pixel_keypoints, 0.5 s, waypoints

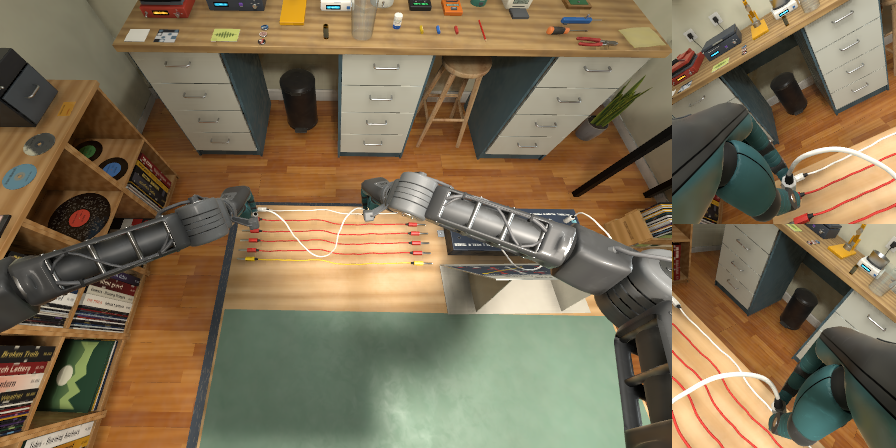R 82 -34 710, -7 51 86, -29 -83 47, 2, tips 14 35 124, 16 60 125, 7 45 63, -11 43 55. L -215 -24 709, 9 40 91, 8 91 -40, 2, tips 15 -34 125, 16 -59 126, 6 -45 63, -10 -42 56. Base. Head 0 65. Camera 839, 0 -42 -91

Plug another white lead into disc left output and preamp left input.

R534391478512447464510441458t501507498i501491497m500500500r500500500 L381418464419458458418450455t501491497i501509497m500500500r500500500 B500500500 E501500
